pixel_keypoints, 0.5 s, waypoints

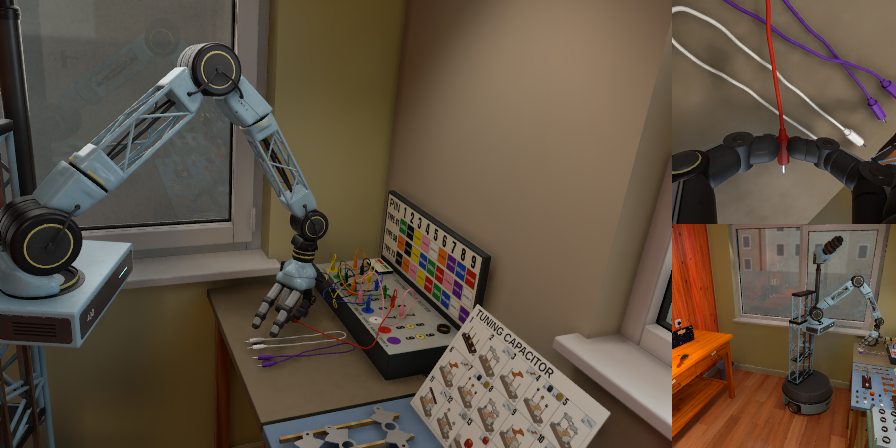R -118 263 1610, -17 96 22, -55 9 -83, 5, tips 0 -16 157, 30 116 164, 0 13 160, -30 115 164. Base. Camera 1631, 8 -93 -35

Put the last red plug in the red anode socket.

R487573439494617470491624475t500502499i500500500m500495498r500500500 B500500500
